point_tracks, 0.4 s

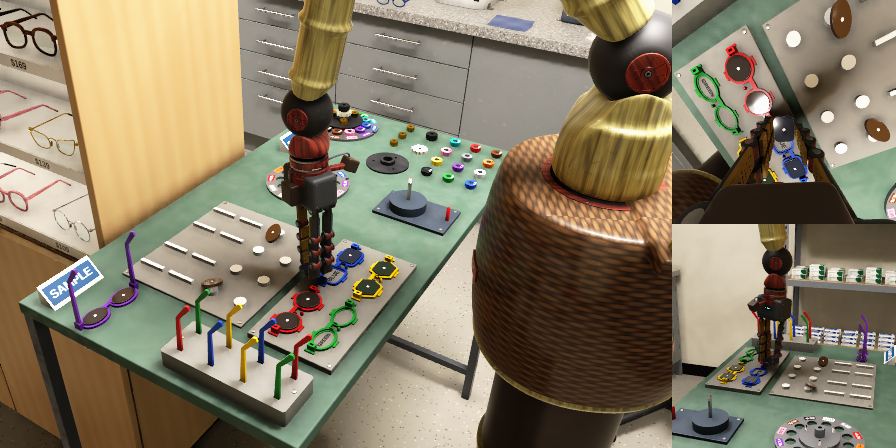R -41 63 1178, 1 86 51, -58 -41 71, 33. Base. Camera 754, 3 -83 -55
0: (309.5, 198.7, 1.117)
1: (320.1, 265.0, 1.159)
2: (303.6, 251.7, 1.196)
base: (0.000, 0.000, 0.000)

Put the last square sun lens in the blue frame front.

0: (328.2, 198.1, 1.128)
1: (340.9, 261.0, 1.178)
2: (319.7, 252.2, 1.203)
